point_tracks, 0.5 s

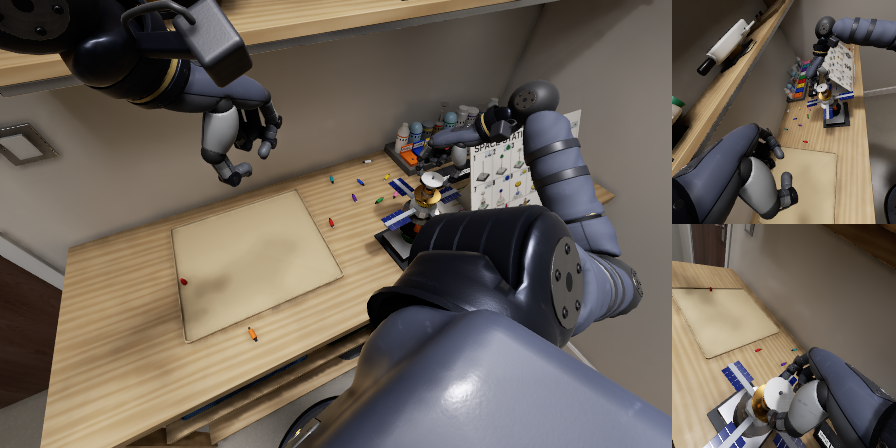R 226 -110 642, -10 72 69, -80 -47 37, 31, tips 15 15 124, 15 78 125, 7 44 70, -10 41 62, -21 39 56. L -97 -68 334, 0 62 78, -42 71 -57, 10, tips 18 -29 106, 18 -65 108, 7 -43 74, -10 -40 66, -21 -40 59. Base. Head -51 51. Camera 695, 0 -63 -78
0: (453.2, 125.8, 0.559)
1: (443.0, 180.1, 0.633)
2: (422.5, 171.0, 0.652)
3: (0.015, 0.015, 0.124)
4: (0.015, 0.078, 0.125)
5: (0.007, 0.044, 0.070)
6: (-0.010, 0.041, 0.062)
7: (-0.021, 0.039, 0.056)
10: (221.9, 57.9, 0.240)
11: (246.4, 174.4, 0.325)
12: (261.3, 159.3, 0.342)
13: (0.018, -0.029, 0.106)
14: (0.018, -0.065, 0.108)
15: (0.007, -0.043, 0.074)
16: (-0.010, -0.040, 0.066)
17: (-0.021, -0.040, 0.059)
base: (0.000, 0.000, 0.000)
head: (-0.887, 0.894)

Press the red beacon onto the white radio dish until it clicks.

0: (453.1, 126.5, 0.561)
1: (445.2, 181.6, 0.632)
2: (420.3, 170.7, 0.655)
3: (0.015, 0.008, 0.124)
4: (0.015, 0.086, 0.125)
5: (0.007, 0.044, 0.073)
6: (-0.010, 0.041, 0.064)
7: (-0.022, 0.039, 0.058)
10: (222.5, 57.7, 0.240)
11: (246.8, 174.1, 0.325)
12: (261.6, 159.1, 0.343)
15: (0.007, -0.044, 0.073)
16: (-0.010, -0.040, 0.065)
17: (-0.022, -0.040, 0.059)
